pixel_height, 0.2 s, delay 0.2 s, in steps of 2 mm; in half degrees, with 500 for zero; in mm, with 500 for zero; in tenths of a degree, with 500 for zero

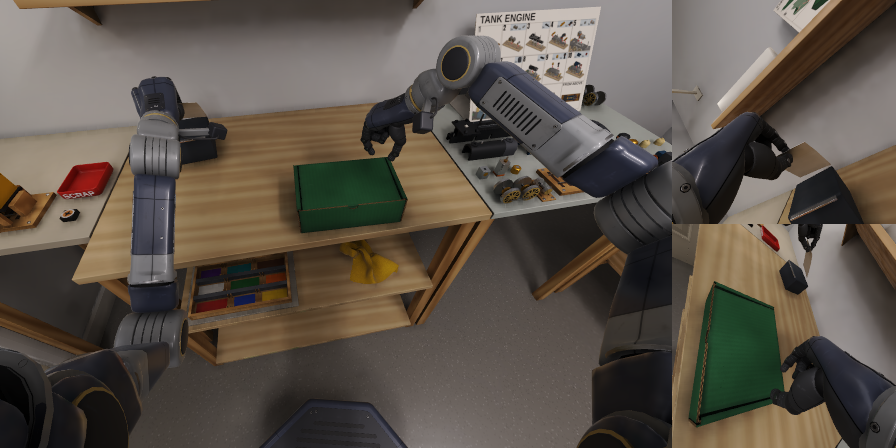R 100 365 507, 8 99 15, -90 0 45, 17, tips 15 24 125, 16 69 125, 6 43 74, -10 40 66, -21 39 60. L -355 307 604, -25 57 78, 19 82 -54, 0, tips 15 -43 123, 16 -53 125, 7 -45 63, -10 -42 56, -22 -42 51. Base. Camera 1313, 0 77 64, 100 0 0

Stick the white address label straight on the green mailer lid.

R381152474500500500501t500500499i500500500m500500500r500500500l500499499 L216112503501503496501t501493498i501509496m500500500r500500500l500500500 B500500500
